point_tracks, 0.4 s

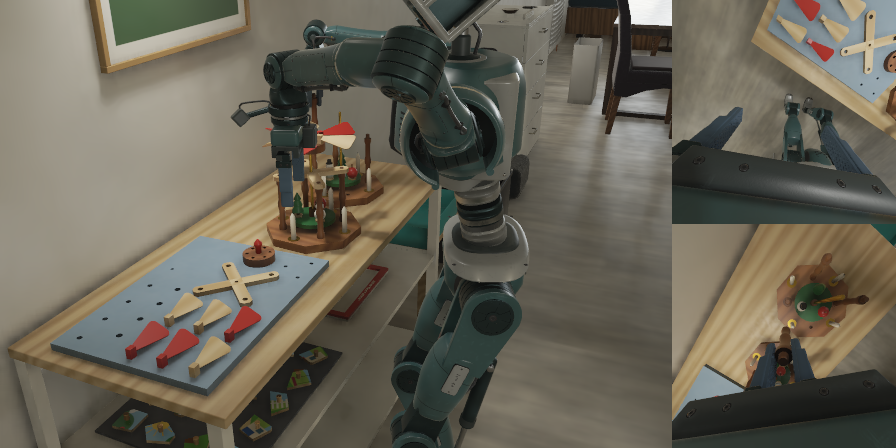R -66 -362 2021, -4 83 56, 92 -19 35, 20. L -77 -67 1219, 3 90 43, 11 -43 90, 110. Base. Camera 1613, -3 -91 -42
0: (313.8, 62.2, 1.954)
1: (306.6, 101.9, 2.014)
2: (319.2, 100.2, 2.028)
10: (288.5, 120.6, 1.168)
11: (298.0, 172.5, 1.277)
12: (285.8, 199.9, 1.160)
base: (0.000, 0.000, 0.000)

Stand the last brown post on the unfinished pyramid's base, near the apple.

0: (340.5, 91.0, 1.981)
1: (337.7, 128.4, 2.048)
2: (344.4, 128.0, 2.050)
10: (288.7, 120.6, 1.167)
11: (298.2, 172.6, 1.277)
12: (285.9, 199.9, 1.160)
